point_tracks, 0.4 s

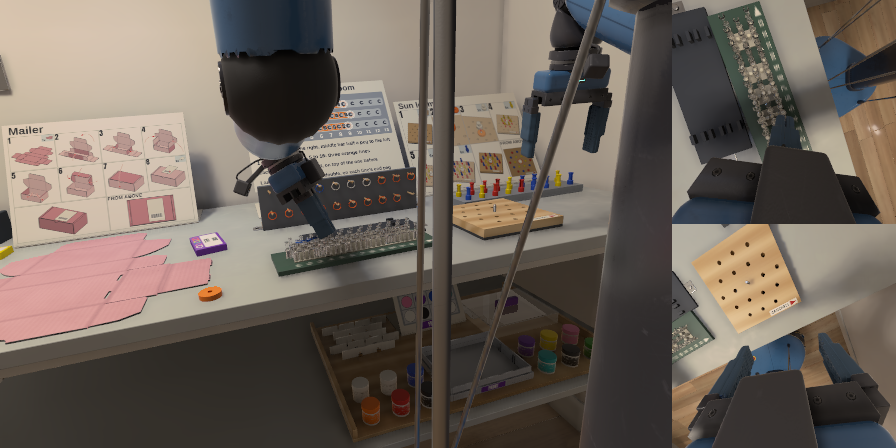R 380 -131 639, 8 91 42, 100 -7 -4, 94. L -19 9 650, 50 85 15, -22 30 -93, 1. Base. Camera 250, -8 -96 -28
0: (570.8, 70.0, 0.589)
1: (524.2, 148.7, 0.641)
2: (592.7, 143.1, 0.636)
10: (287.6, 167.3, 0.632)
11: (322.3, 229.8, 0.641)
12: (325.2, 226.1, 0.660)
base: (0.000, 0.000, 0.000)

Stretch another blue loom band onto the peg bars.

0: (571.1, 69.9, 0.588)
1: (524.4, 148.6, 0.641)
2: (592.9, 143.1, 0.636)
10: (283.7, 170.0, 0.629)
11: (321.1, 231.6, 0.633)
12: (324.8, 227.1, 0.656)
